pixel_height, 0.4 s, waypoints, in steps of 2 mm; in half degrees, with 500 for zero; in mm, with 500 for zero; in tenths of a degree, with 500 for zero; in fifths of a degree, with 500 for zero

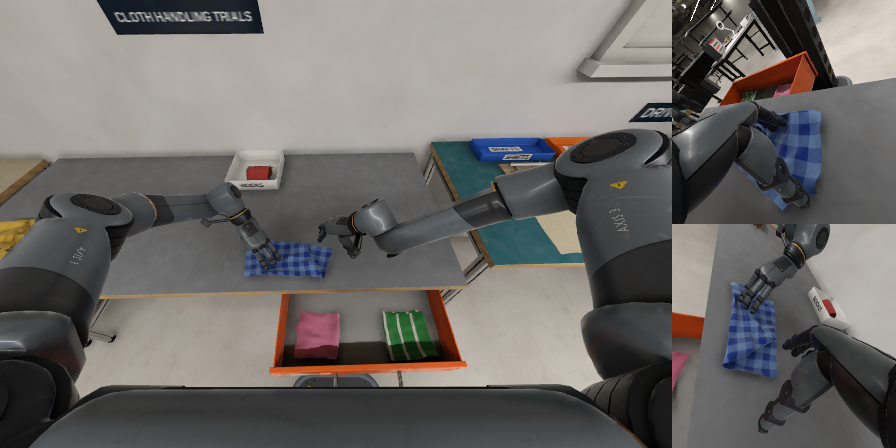R 2 596 380, 1 100 -1, -82 2 58, 96, tips 17 -13 122, 29 106 123, 6 107 125, -18 107 121. L -262 668 392, 1 100 3, -71 -2 71, 96, tips 17 13 122, 29 -103 124, 6 -109 124, -18 -107 121. Base. Head 0 52. Camera 1484, 0 79 62, 100 0 0

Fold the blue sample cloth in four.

R336244444500500500500t500499500i500500500m500499500r500500499 L258252407501500502500t500500500i500497499m500507501r500500500 E500500
